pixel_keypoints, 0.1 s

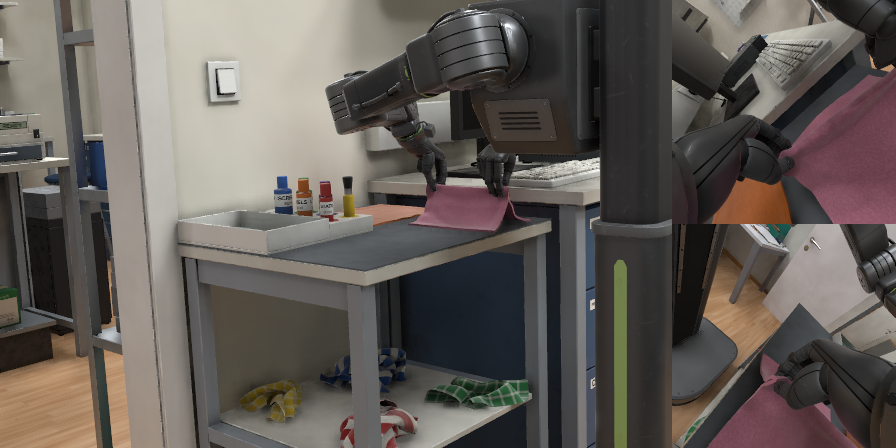R 335 -66 1758, 5 99 16, -69 15 -71, 0, tips 14 38 102, 20 49 104, 6 49 104, -8 36 47, -18 35 43. L 210 -79 1877, 5 99 16, -69 15 -71, 0, tips 14 -39 102, 21 -49 105, 6 -48 104, -9 -36 47, -18 -35 43. Base. Camera 1095, -5 -99 -15

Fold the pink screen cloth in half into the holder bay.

R661330495665418495659419495t506533476i497481491m498480489r500499500l501499500 L593332495592416495597415495t505467476i495520490m498520489r500501500l500501501
